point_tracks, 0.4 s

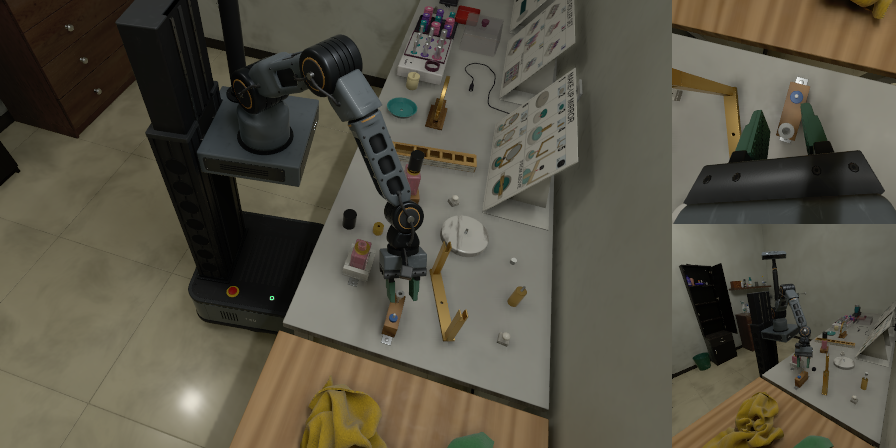R 151 159 1007, 3 96 29, -99 6 -10, 41. Base. Camera 1777, 5 -60 -80
0: (402.0, 242.9, 0.973)
1: (414.1, 291.6, 1.010)
2: (388.1, 293.6, 1.004)
base: (0.000, 0.000, 0.000)

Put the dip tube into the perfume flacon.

0: (401.8, 242.9, 0.973)
1: (408.6, 292.0, 1.009)
2: (393.3, 293.2, 1.006)
